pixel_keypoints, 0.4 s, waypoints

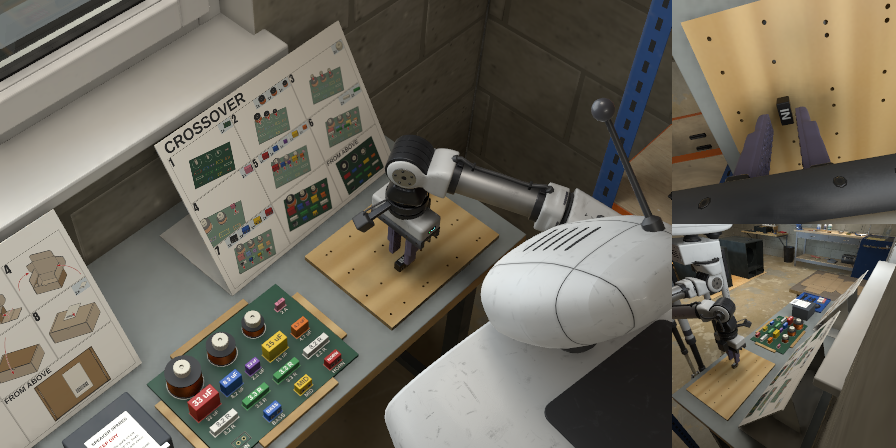R 113 46 1708, 0 63 78, -71 -55 44, 24. Base. Camera 2180, 0 -63 -77

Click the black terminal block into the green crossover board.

R570474505575551505556530505
